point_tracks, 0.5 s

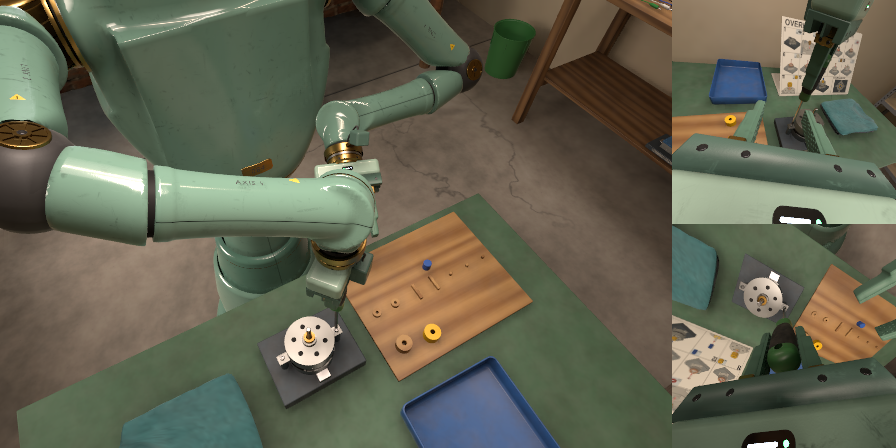R 1 102 638, -2 57 82, 36 -76 54, 33. L 34 13 706, 14 95 -27, -99 12 -8, 52. Base. Camera 820, 0 -57 -82
0: (337.2, 248.6, 0.539)
1: (329.2, 304.1, 0.624)
2: (341.6, 275.0, 0.652)
10: (344.5, 165.9, 0.738)
11: (333.7, 233.5, 0.703)
12: (375.8, 228.2, 0.709)
base: (0.000, 0.000, 0.000)

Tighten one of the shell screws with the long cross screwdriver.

0: (336.8, 252.3, 0.546)
1: (325.2, 300.0, 0.637)
2: (345.8, 283.2, 0.654)
10: (344.6, 166.0, 0.738)
11: (333.9, 233.5, 0.703)
12: (375.9, 228.2, 0.709)
